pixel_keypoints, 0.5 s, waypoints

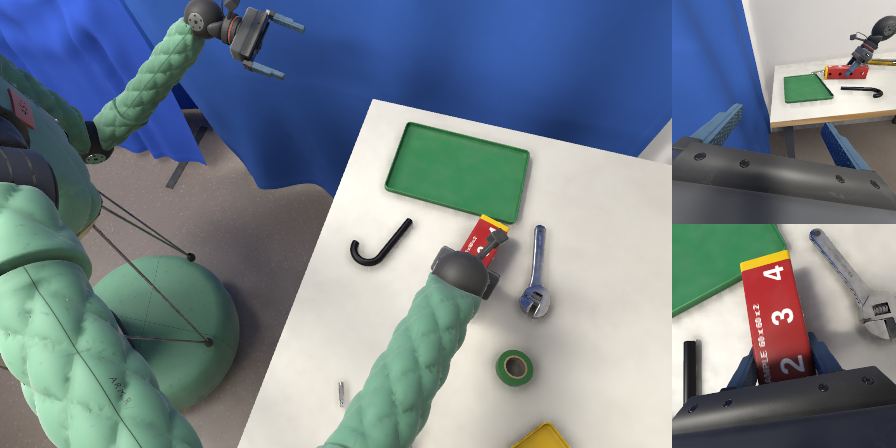R 262 86 947, 33 0 94, 83 48 -29, 60. L -105 -388 1084, 93 37 -2, -37 92 -12, 110. Camera 913, -3 -48 -88

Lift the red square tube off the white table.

R627560469618540471650569472 L404214500442280500464205500
